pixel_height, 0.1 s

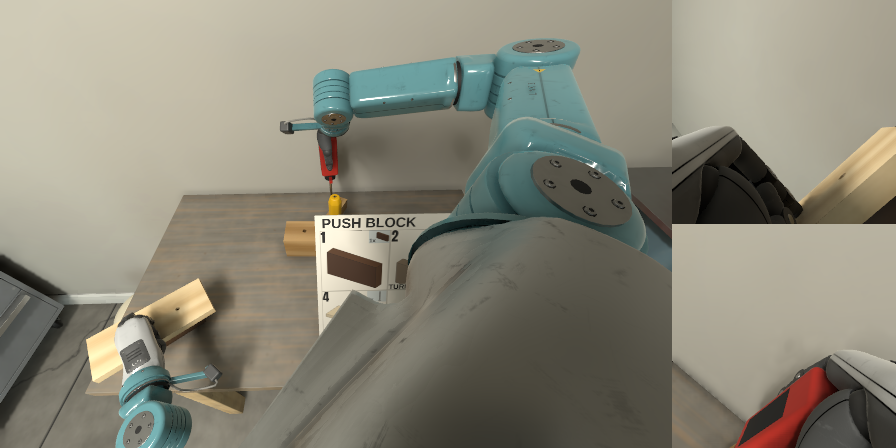R -19 396 551, 0 100 1, 1 -1 100, 35, tips 12 22 124, 24 71 125, 6 74 125. L -373 535 197, -45 71 55, 45 71 -54, 0, tips 21 -44 81, 17 -48 124, 6 -43 74. Base. Head -55 49. Camera 629, 0 76 65, 100 0 0

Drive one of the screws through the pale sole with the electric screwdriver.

R312152257500494500485t510547478i496467486m498481493 L150325085499500499500t500499500i501506497m500500500 B500500500
